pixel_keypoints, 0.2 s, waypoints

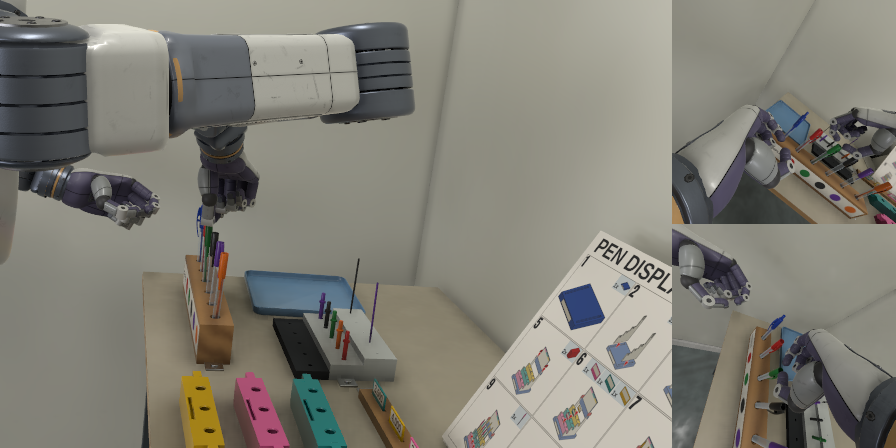R -180 4 1279, -14 96 24, 15 -22 96, 3, tips 17 34 106, 19 60 108, 7 43 74, -10 40 66, -21 39 59. L -296 -12 1359, 72 55 -42, -57 12 -81, 3, tips 17 -34 106, 18 -60 108, 7 -44 74, -10 -40 66, -21 -39 60. Camera 1245, 13 -96 -23

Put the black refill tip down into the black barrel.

R407387500395509499400503502t500500500i500500500m500500500r500500500l500500499 L264426499304488498317485501t500501500i500498500m500500500r500500500l501500499
